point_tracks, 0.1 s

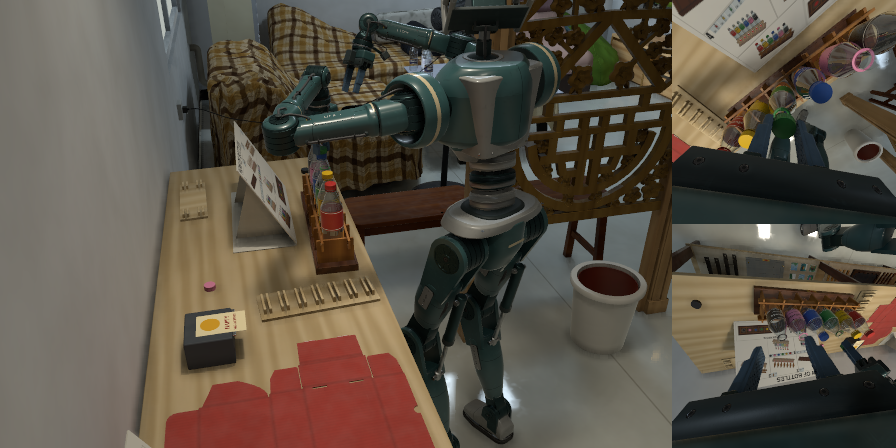R 48 -435 2033, -26 96 12, 50 24 -83, 56. L -42 -218 1827, 5 88 48, 66 -39 64, 30. Base. Camera 971, -4 -88 -48
0: (360.0, 50.7, 2.019)
1: (343.8, 86.9, 2.065)
2: (356.2, 88.4, 2.002)
10: (317.8, 107.3, 1.769)
11: (326.2, 144.7, 1.843)
12: (314.4, 150.1, 1.810)
base: (0.000, 0.000, 0.000)

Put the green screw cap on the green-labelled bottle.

0: (356.8, 59.4, 2.035)
1: (340.9, 95.8, 2.068)
2: (347.4, 92.5, 1.994)
10: (317.7, 107.3, 1.769)
11: (322.7, 146.3, 1.833)
12: (317.9, 148.6, 1.820)
